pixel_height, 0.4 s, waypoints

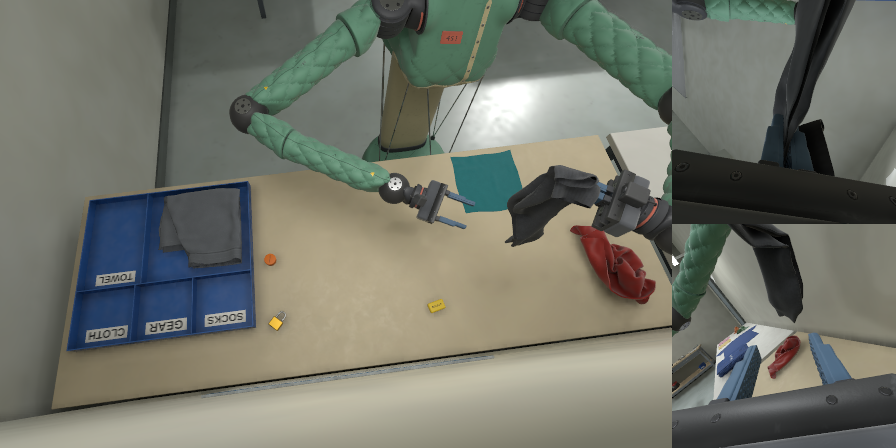R 335 896 387, 92 1 -39, -37 33 -87, 56. L 424 596 326, -85 1 52, -52 0 -85, 4. Base. Camera 1237, -2 93 37, 100 2 0

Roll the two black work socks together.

R465214342498500500500 L567179641500500500496 B500500500
